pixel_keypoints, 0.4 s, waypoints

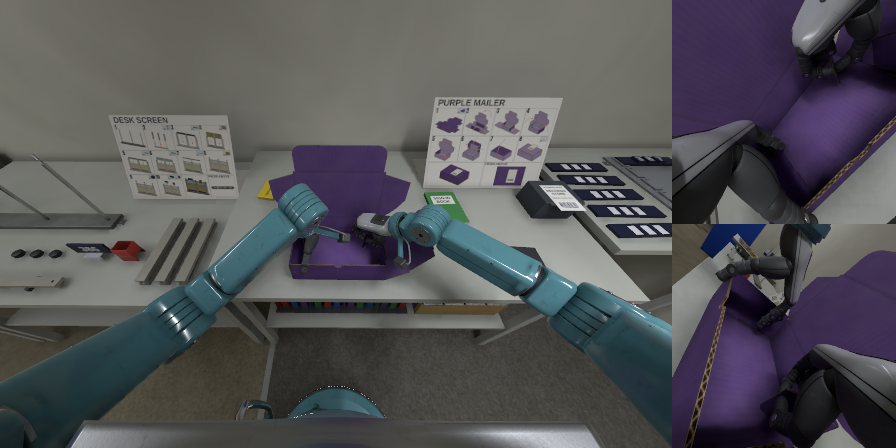R 78 43 651, -12 47 88, -79 -58 20, 0, tips 16 34 107, 20 48 107, 7 46 59. L -77 79 592, -17 83 54, 0 55 -84, 96, tips 16 8 123, 21 -102 126, 7 -108 125. Base. Head 0 50. Camera 560, 0 -65 -76

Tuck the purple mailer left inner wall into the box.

R537498530528531522523524522t502511492i503485488m500500503 L473487517457561512470529498t500499500i501496499m490508501 B500500500 E501500
